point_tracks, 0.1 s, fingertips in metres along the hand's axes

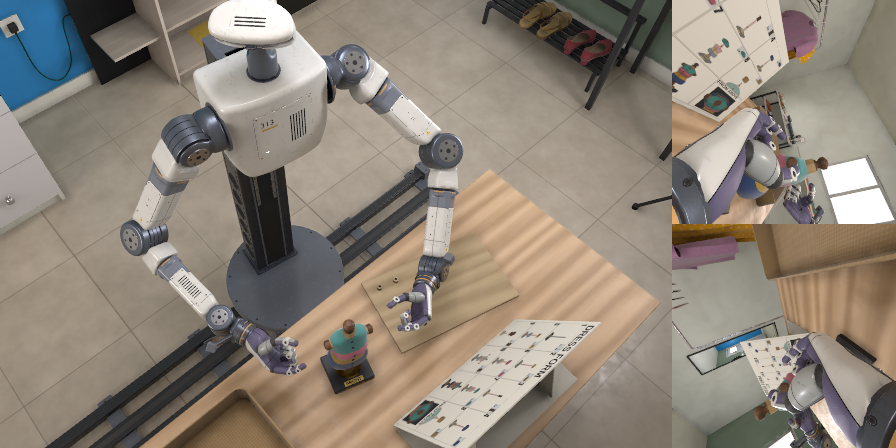R -94 318 1512, 88 -15 -44, 29 92 26, 30, tips 15 15 124, 15 78 125, 7 44 74, -10 40 66, -22 39 60. L 154 232 1565, -83 15 -53, -39 -85 36, 29, tips 15 -16 124, 15 -78 125, 6 -43 74, -10 -40 66, -22 -39 59. Base. Camera 1673, 0 -54 -84
0: (255.5, 357.1, 1.565)
1: (293.3, 345.2, 1.505)
2: (299.6, 363.1, 1.518)
3 thumb: (0.015, 0.015, 0.124)
4 index: (0.015, 0.078, 0.125)
5 middle: (0.007, 0.044, 0.074)
6 ring: (-0.010, 0.040, 0.066)
7 little: (-0.022, 0.039, 0.060)
10: (432.0, 304.8, 1.629)
11: (392.1, 306.5, 1.574)
12: (400.3, 324.2, 1.556)
13 thumb: (0.015, -0.016, 0.124)
14 index: (0.015, -0.078, 0.125)
15 middle: (0.006, -0.043, 0.074)
16 ring: (-0.010, -0.040, 0.066)
17 little: (-0.022, -0.039, 0.059)
base: (0.000, 0.000, 0.000)

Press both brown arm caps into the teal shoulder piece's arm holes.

done
